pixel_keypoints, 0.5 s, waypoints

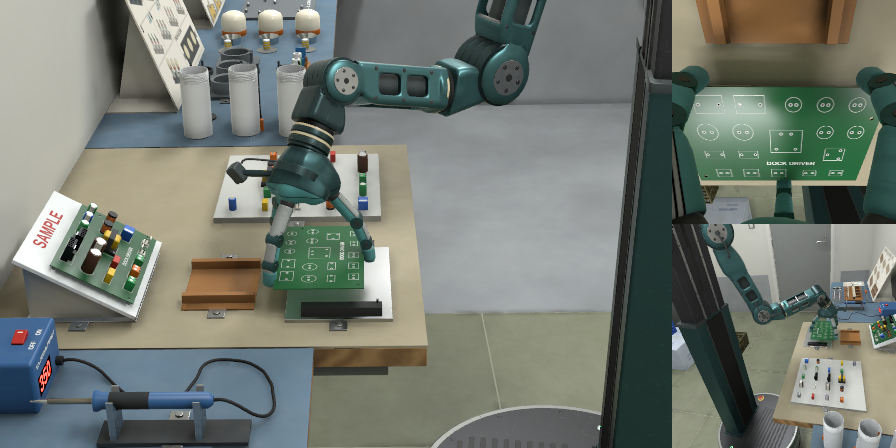R -47 41 1566, -3 90 43, 51 -36 78, 148, tips 0 -81 153, 68 39 153, -80 46 148. Base. Camera 749, -2 -90 -43

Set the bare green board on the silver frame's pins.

R486436502454587505512522499t500505501i491495503m520489507 B500500500
